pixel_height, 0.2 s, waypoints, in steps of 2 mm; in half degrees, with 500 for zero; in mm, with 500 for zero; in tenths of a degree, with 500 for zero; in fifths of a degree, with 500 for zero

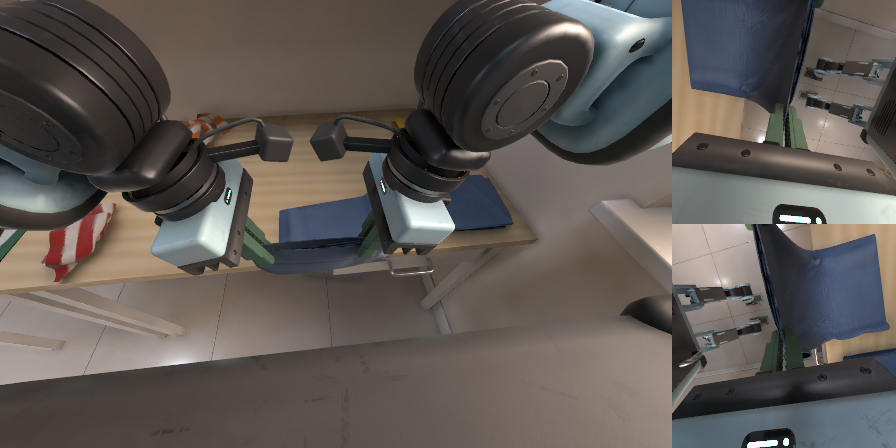R 41 262 153, -26 97 -3, -11 0 99, 6. L -95 260 139, 25 97 2, 10 0 -100, 5. Base. Head -6 54. Camera 1301, 0 81 58, 100 0 0

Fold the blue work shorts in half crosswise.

R367243524500500500501 L260252525500500500495 B501500500
